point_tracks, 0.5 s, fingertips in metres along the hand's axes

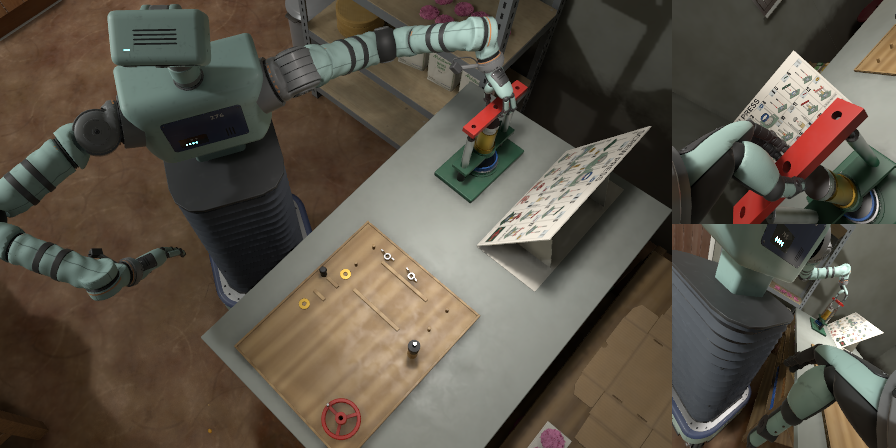R -428 94 1403, -2 21 98, 85 -51 13, 81, tips 13 -10 103, 18 89 104, 3 90 105. L 404 -293 1441, 7 45 89, -69 -63 37, 30, tips 13 -17 105, 18 -60 106, 2 -60 106. Base. Camera 1447, -6 -45 -89
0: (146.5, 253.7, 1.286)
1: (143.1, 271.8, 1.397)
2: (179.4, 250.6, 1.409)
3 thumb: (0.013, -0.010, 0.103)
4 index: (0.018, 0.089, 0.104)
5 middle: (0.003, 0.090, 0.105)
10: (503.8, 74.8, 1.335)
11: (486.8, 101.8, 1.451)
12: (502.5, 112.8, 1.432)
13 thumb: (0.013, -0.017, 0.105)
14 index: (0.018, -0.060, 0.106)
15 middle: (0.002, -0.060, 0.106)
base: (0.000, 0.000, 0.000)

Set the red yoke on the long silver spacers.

0: (146.6, 253.9, 1.286)
1: (143.1, 272.0, 1.397)
2: (179.4, 250.7, 1.410)
10: (502.7, 80.0, 1.349)
11: (488.1, 108.0, 1.463)
12: (499.1, 115.6, 1.449)
13 thumb: (0.015, -0.040, 0.098)
14 index: (0.017, -0.044, 0.101)
15 middle: (0.003, -0.052, 0.103)
